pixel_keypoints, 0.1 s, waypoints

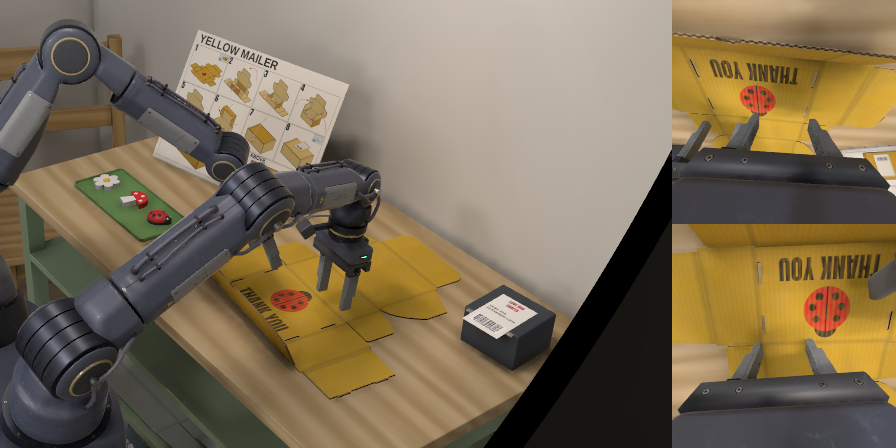R -4 126 1963, -17 88 44, -58 -45 68, 60. L -131 51 1993, 24 74 63, -54 -44 72, 70. Base. Camera 1161, 7 -86 -51

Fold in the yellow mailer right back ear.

R541544465539634481531626460 L429504520432558519456594520 B499500500
